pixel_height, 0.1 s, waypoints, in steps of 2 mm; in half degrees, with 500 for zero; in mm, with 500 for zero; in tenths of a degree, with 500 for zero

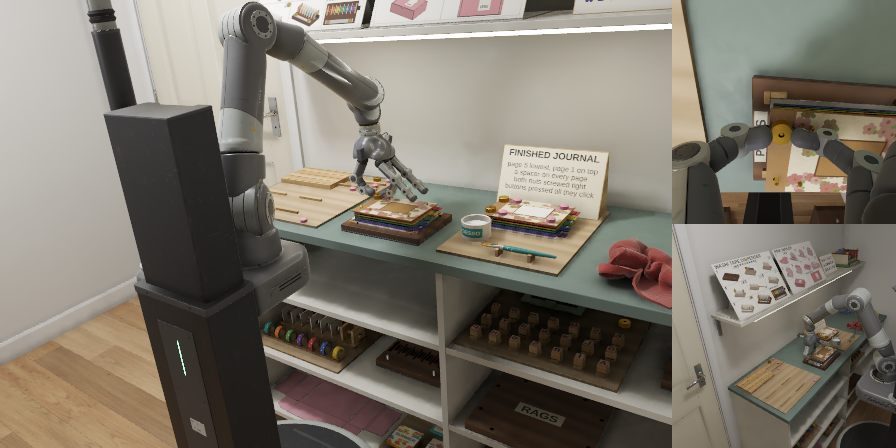R 62 552 1559, 5 100 -3, 81 -6 -59, 18, tips 0 -24 158, 30 127 155, 0 17 160, -30 126 155. Base. Camera 1435, -4 37 93, 99 11 0

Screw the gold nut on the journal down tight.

R377195441500553500486t500520488i500500500m500469479r500500500 B500500499
